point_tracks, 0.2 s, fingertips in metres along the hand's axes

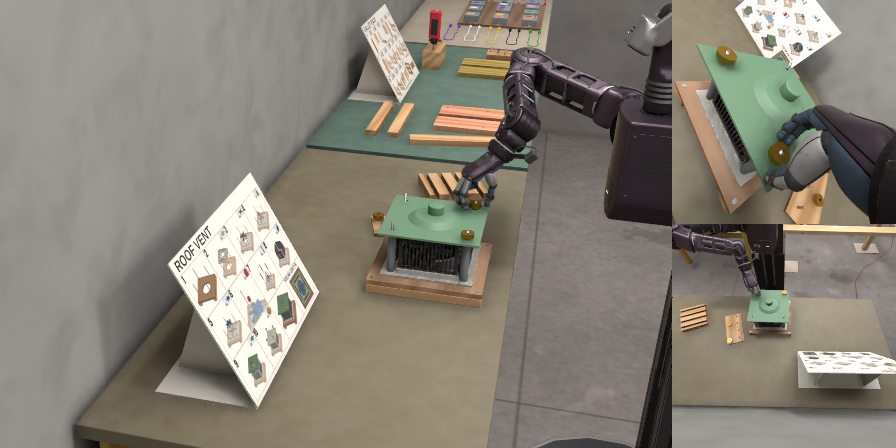R 315 -46 1992, -2 90 43, -97 8 -22, 41, tips 11 12 104, 20 65 105, 6 65 105, -9 35 51, -18 34 46. Base. Camera 951, 2 -90 -43
0: (479.8, 152.4, 1.940)
1: (487.4, 201.4, 1.998)
2: (462.0, 203.4, 1.985)
3 thumb: (0.011, 0.012, 0.104)
4 index: (0.020, 0.065, 0.105)
5 middle: (0.006, 0.065, 0.105)
6 ring: (-0.009, 0.035, 0.051)
7 little: (-0.018, 0.034, 0.046)
base: (0.000, 0.000, 0.000)

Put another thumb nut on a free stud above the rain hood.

0: (479.8, 152.5, 1.940)
1: (487.2, 201.4, 1.998)
2: (462.3, 203.3, 1.985)
3 thumb: (0.012, 0.012, 0.104)
6 ring: (-0.009, 0.033, 0.053)
7 little: (-0.018, 0.034, 0.048)
